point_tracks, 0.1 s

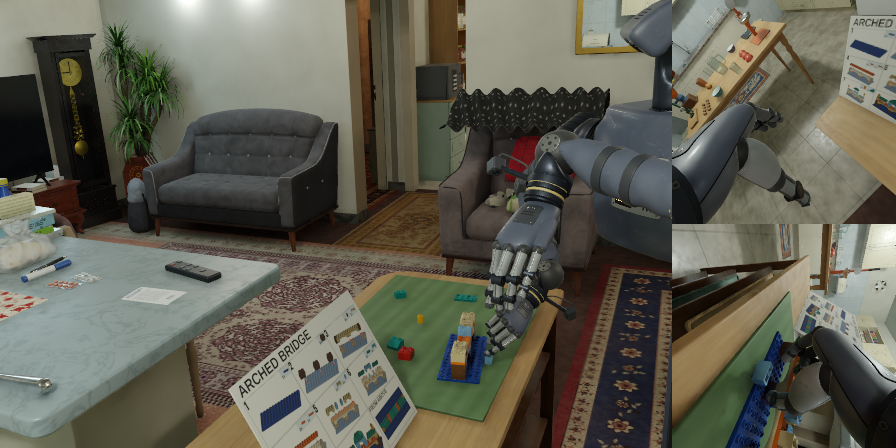R 368 290 1526, -64 67 39, -29 26 -92, 28, tips 15 17 125, 15 77 126, 6 44 74, -10 40 66, -21 39 60. L 274 101 987, 6 96 29, 70 -25 67, 96, tips 15 12 123, 21 -106 124, 4 -106 125, -13 -107 122, -28 -104 102. Base. Camera 792, -6 -96 -29
0: (527.5, 314.2, 1.479)
1: (490.3, 340.6, 1.548)
2: (488.8, 349.5, 1.503)
3: (0.015, 0.017, 0.125)
4: (0.015, 0.077, 0.126)
5: (0.006, 0.044, 0.074)
6: (-0.010, 0.040, 0.066)
7: (-0.021, 0.039, 0.060)
10: (514.2, 213.6, 0.952)
11: (531.5, 277.0, 1.026)
12: (492.5, 300.8, 0.948)
13: (0.015, 0.012, 0.123)
14: (0.021, -0.106, 0.124)
15: (0.004, -0.106, 0.125)
16: (-0.013, -0.107, 0.122)
17: (-0.028, -0.104, 0.102)
base: (0.000, 0.000, 0.000)

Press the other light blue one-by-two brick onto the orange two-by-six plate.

0: (527.2, 316.5, 1.482)
1: (489.8, 343.2, 1.550)
2: (488.9, 352.2, 1.505)
10: (514.1, 213.7, 0.952)
11: (531.5, 277.0, 1.026)
12: (492.5, 300.9, 0.948)
